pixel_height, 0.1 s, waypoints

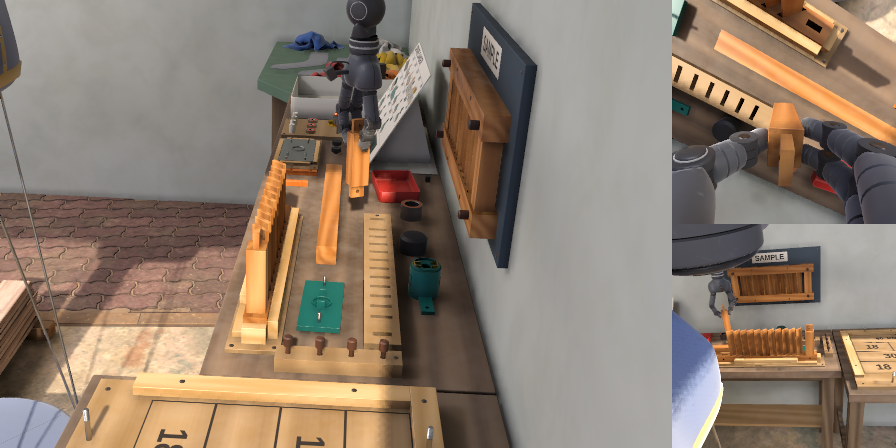R 69 503 1570, 0 100 0, -39 0 92, 26, tips 0 -24 176, 15 24 178, -15 24 178. Base. Camera 698, 2 41 91, 100 -4 0

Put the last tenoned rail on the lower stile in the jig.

R345136194500474500485t500519493i500484495m500484495 B500500500
